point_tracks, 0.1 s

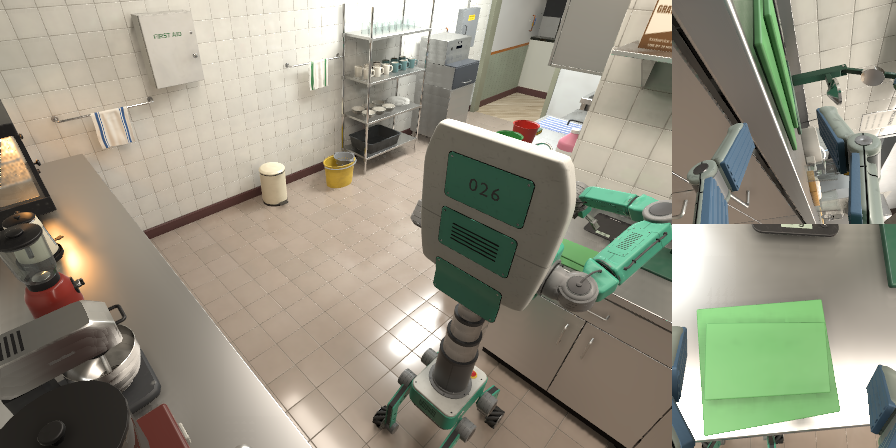R 1068 -17 1662, 53 48 70, 48 51 -72, 116. L 896 164 1717, 95 -18 24, 0 -81 -58, 50. Base. Camera 1146, 0 -81 -58
0: (577.8, 205.0, 1.578)
1: (565.9, 211.6, 1.711)
2: (595.3, 227.2, 1.613)
10: (511.7, 265.0, 1.687)
11: (536.4, 253.5, 1.696)
12: (531.8, 265.3, 1.737)
base: (0.000, 0.000, 0.000)

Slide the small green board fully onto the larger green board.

0: (577.6, 205.1, 1.579)
1: (565.8, 211.7, 1.712)
2: (595.1, 227.3, 1.614)
10: (511.5, 265.0, 1.687)
11: (536.3, 253.5, 1.696)
12: (531.6, 265.3, 1.736)
